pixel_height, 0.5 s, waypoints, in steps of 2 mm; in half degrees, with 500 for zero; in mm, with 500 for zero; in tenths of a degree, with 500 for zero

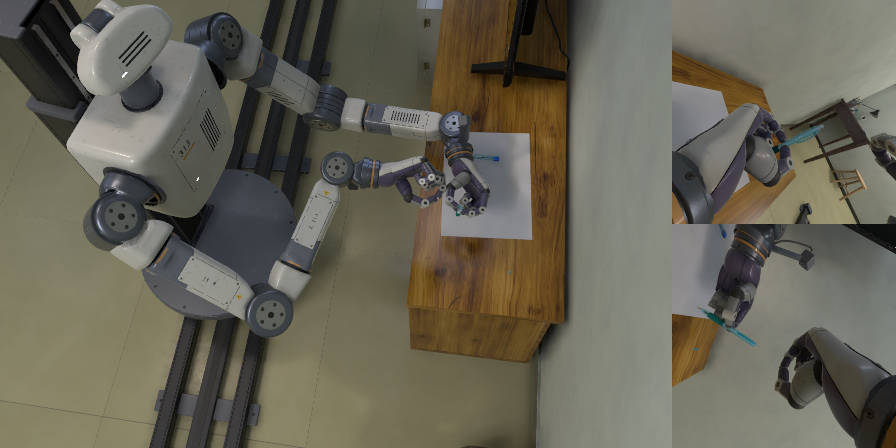R 78 1194 644, 69 28 -67, 72 -15 68, 0, tips 18 38 106, 19 52 108, 6 44 64, -10 42 58, -22 41 52. L 121 1309 667, -51 2 -86, -85 -15 50, 0, tips 17 -35 106, 19 -55 108, 6 -45 62, -10 -43 56, -22 -42 51. Base. Camera 1856, -10 89 45, 99 12 0

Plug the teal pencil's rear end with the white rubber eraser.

R466203317499501498500t500503498i500497498m500500500r500500500l501499501 L459216273493499499501t500494497i501505497r500500499l501501501 B500500500
